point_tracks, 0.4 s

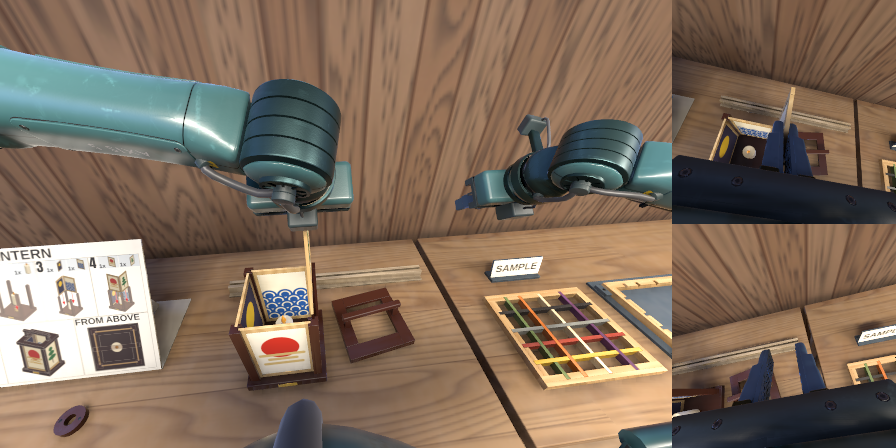R 256 -39 470, -8 15 99, 99 -6 9, 28. L -48 -24 377, -8 16 98, 99 -6 10, 4. Base. Camera 608, 0 -80 -61
0: (522.4, 182.9, 0.352)
1: (457.9, 203.1, 0.468)
2: (481.8, 201.7, 0.472)
10: (299.2, 182.2, 0.259)
11: (311.6, 207.0, 0.378)
12: (295.7, 207.9, 0.376)
base: (0.000, 0.000, 0.000)

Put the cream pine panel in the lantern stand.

10: (299.3, 190.3, 0.263)
11: (311.2, 212.4, 0.382)
12: (298.1, 213.2, 0.380)
base: (0.000, 0.000, 0.001)
